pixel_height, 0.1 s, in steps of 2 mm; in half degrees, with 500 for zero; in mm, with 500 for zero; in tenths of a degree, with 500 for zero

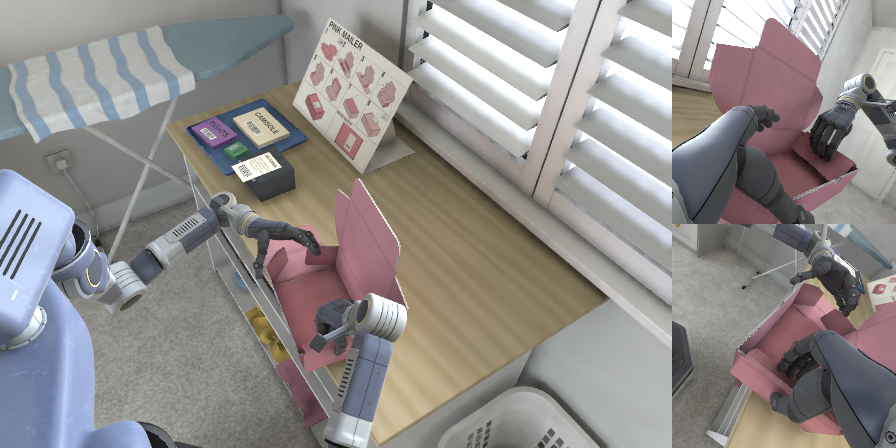R -16 950 580, -7 100 -5, -50 1 86, 28, tips 13 26 124, 21 69 125, 4 70 125, -12 71 121, -28 71 109. L -117 923 766, 31 29 -90, -90 41 -18, 96, tips 15 22 118, 21 -116 118, 4 -116 119, -12 -117 115, -28 -113 96. Base. Camera 1773, -1 72 69, 100 1 0

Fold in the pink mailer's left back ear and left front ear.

R330342412500500500498t500502500i500500499m500500500r500500500l500500500 L290262424501500498500t500500500i500500500m500500500l499499499 B500500500
